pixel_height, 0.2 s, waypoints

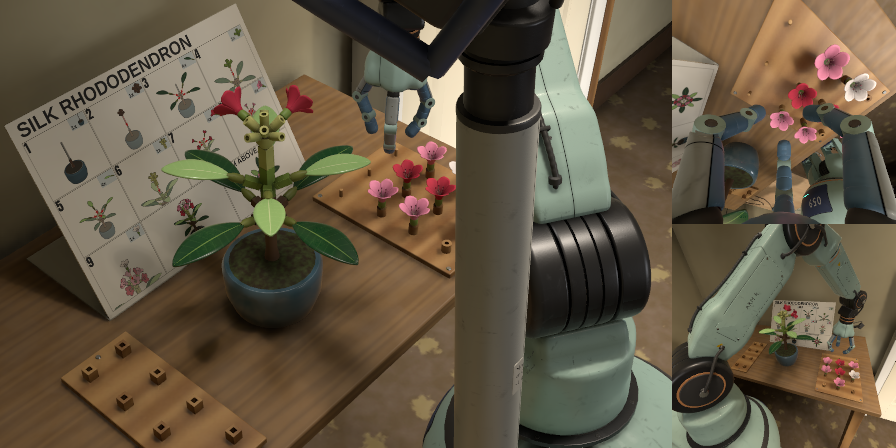R 83 882 1202, -3 100 -8, 81 -2 -59, 49, tips 0 -33 147, 28 17 146, -28 17 146. Base. Camera 1016, 0 66 75, 100 0 0

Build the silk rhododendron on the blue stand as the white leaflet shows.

R406147103508500497499t500500500i500500500m500500500
